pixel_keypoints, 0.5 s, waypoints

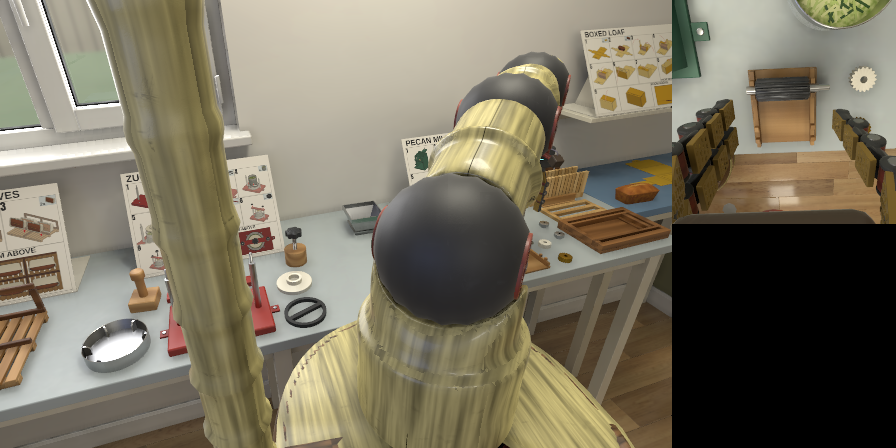R 518 -44 1161, 3 88 48, 95 -17 25, 86. Base. Camera 690, -4 -88 -48

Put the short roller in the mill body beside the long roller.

R685465542661525542692516540 B500500500
